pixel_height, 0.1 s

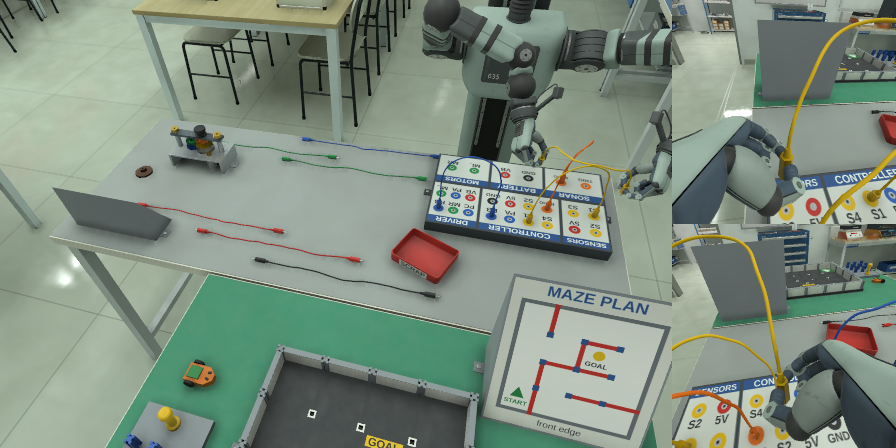R 472 740 878, 60 67 -45, -71 18 -68, 2, tips 15 28 90, 15 48 91, 5 38 53, -9 35 47. L 616 739 768, -73 67 14, 4 -17 99, 2, tips 15 -28 90, 15 -48 91, 6 -38 53, -9 -36 46. Base. Camera 925, -4 73 69, 100 5 0

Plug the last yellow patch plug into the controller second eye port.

R539180131486502496498t500507497i501493496m500500500r500500500 L607206132492498513498t501492496i501507496m500500500r500500500 B500500500
